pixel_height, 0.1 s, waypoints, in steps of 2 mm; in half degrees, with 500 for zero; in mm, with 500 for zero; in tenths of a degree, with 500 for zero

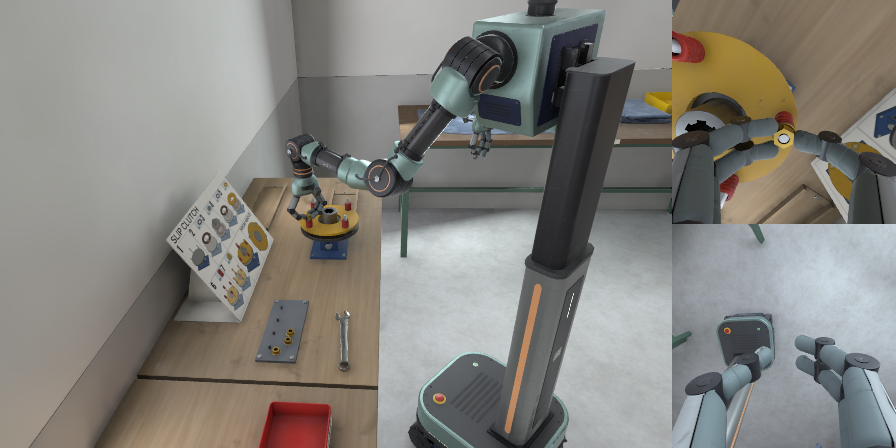R 503 659 1625, 0 100 0, 74 0 67, 22, tips 0 -20 145, 12 19 146, -12 19 147. L -119 713 1278, 2 100 -2, -85 1 -52, 12, tips 0 17 129, 12 -13 131, -12 -12 130. Base. Camera 1699, -2 50 87, 100 4 0

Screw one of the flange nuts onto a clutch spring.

R478152520500500500499t500500500i500499499m500499499 L308217493500610499488t500498499i500503498m500500500 B500500500
